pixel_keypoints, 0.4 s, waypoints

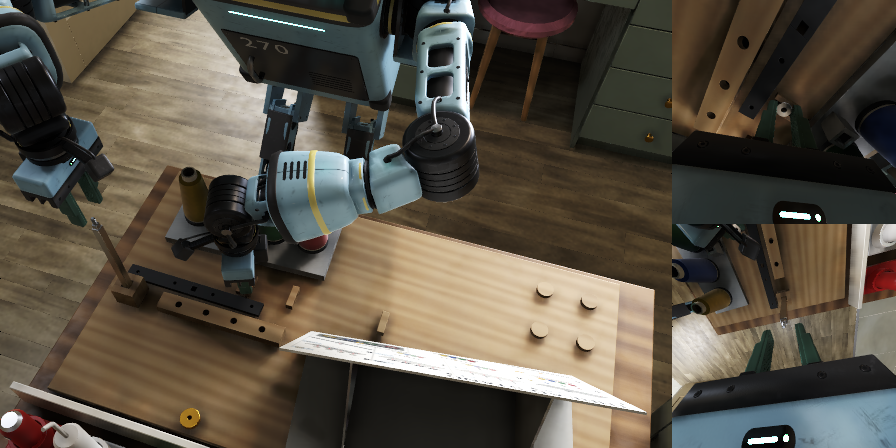R -351 -25 877, 1 58 81, -31 78 -55, 32. L -155 96 1076, -1 58 81, -7 -81 58, 21. Base. Camera 966, 0 -58 -81

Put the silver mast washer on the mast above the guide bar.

R223400520 L403519489412570485411585496 B500500500
